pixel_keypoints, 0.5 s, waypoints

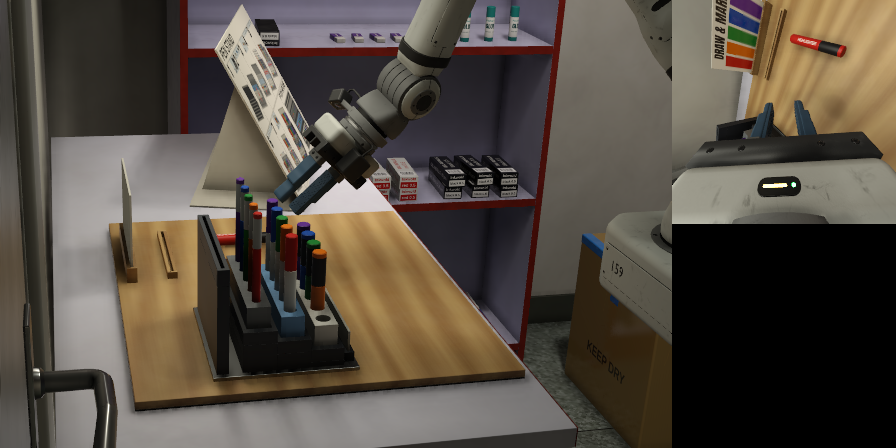R -62 -35 1529, -73 68 9, 50 44 75, 29. Base. Camera 630, 4 -93 -36

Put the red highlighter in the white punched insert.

R496377540435463538442466545 B500500500
